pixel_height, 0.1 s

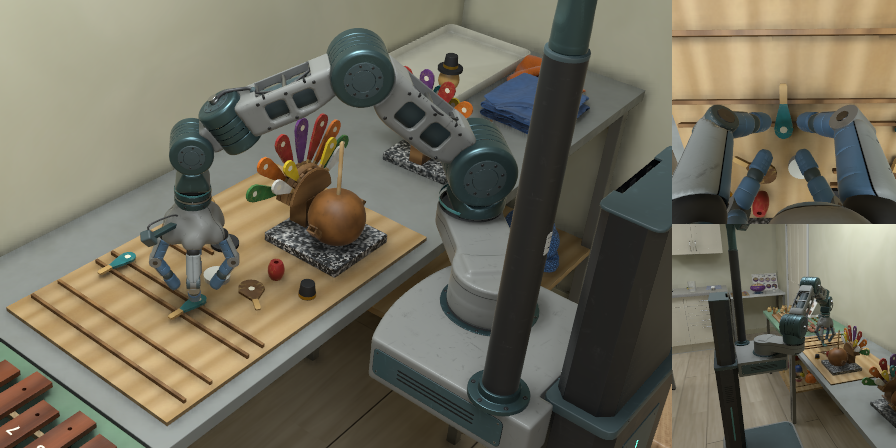R -180 1048 1364, 0 100 0, -9 0 100, 48, tips 0 -33 158, 34 0 158, 0 33 158, -33 0 157. Base. Camera 1114, 3 56 83, 100 -6 0

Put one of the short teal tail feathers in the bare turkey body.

R194287049500499500490t500504500i496500500m500494500r504500500
